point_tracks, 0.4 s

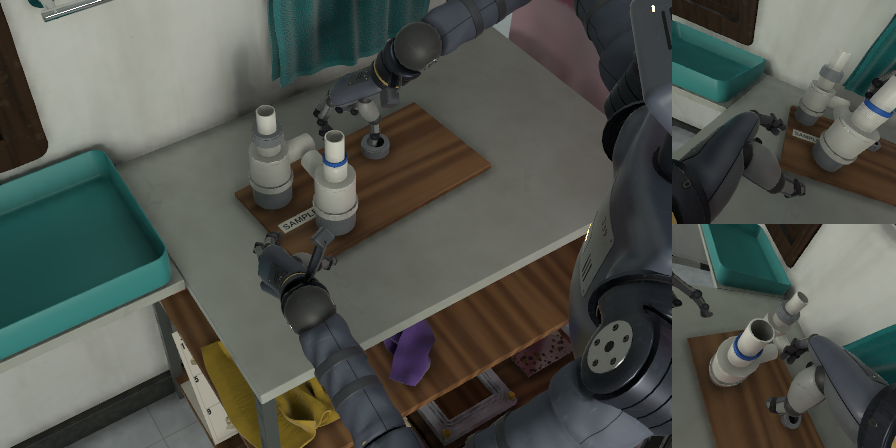R 24 -151 1504, 1 68 74, -96 -20 20, 63, tips 15 8 125, 23 85 125, 6 86 125, -10 40 66, -21 39 59. L -54 45 1448, 37 -16 92, 90 32 -30, 86, tips 15 4 124, 24 -97 125, 6 -97 125, -10 -40 66, -22 -39 60. Base. Camera 1165, -1 -68 -74
0: (348.7, 78.8, 1.415)
1: (372.3, 139.1, 1.496)
2: (325.7, 130.5, 1.512)
3: (0.015, 0.008, 0.125)
4: (0.023, 0.085, 0.125)
5: (0.006, 0.086, 0.125)
6: (-0.010, 0.040, 0.066)
7: (-0.021, 0.039, 0.059)
10: (270.0, 265.1, 1.338)
11: (330.8, 261.2, 1.431)
12: (273.5, 239.8, 1.464)
13: (0.015, 0.004, 0.124)
14: (0.024, -0.097, 0.125)
15: (0.006, -0.097, 0.125)
16: (-0.010, -0.040, 0.066)
17: (-0.022, -0.039, 0.060)
base: (0.000, 0.000, 0.000)

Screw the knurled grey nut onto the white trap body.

0: (366.9, 74.0, 1.507)
1: (388.2, 131.0, 1.587)
2: (344.0, 122.9, 1.604)
6: (-0.010, 0.040, 0.065)
13: (0.015, 0.005, 0.124)
16: (-0.010, -0.041, 0.066)
17: (-0.021, -0.038, 0.060)
